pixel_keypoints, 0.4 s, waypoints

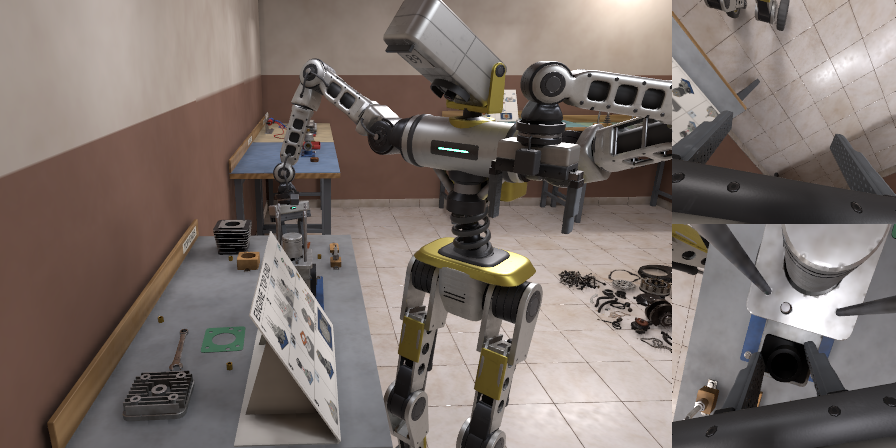R -122 58 1502, 13 99 10, -85 16 -50, 46. L 311 -11 823, 0 95 32, 73 21 -64, 110. Base. Camera 1431, 0 -95 -32

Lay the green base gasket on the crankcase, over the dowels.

R452468500468525500448531500 L700377500732501500653477500 B500500500
